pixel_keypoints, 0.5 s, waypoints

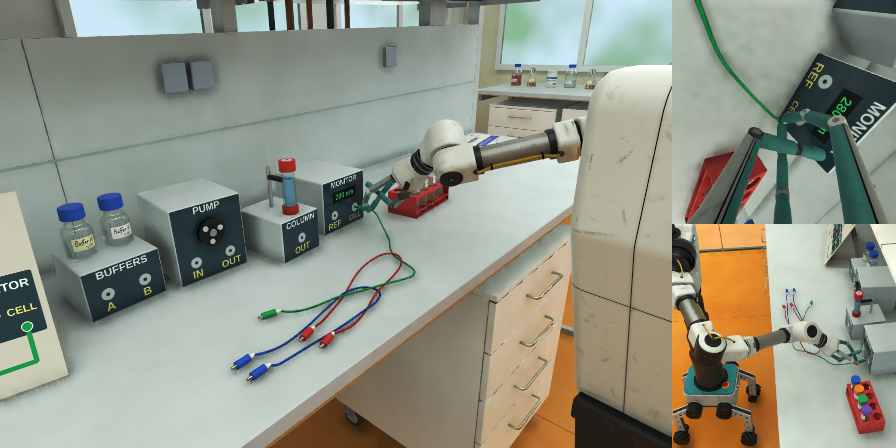R 91 -40 1196, -50 47 73, -54 -83 16, 33, tips 0 53 154, 7 -1 195, -8 1 196. Camera 476, -4 -92 -38

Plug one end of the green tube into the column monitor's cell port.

R559445502535487506527465505t500500500i489499496m512497495
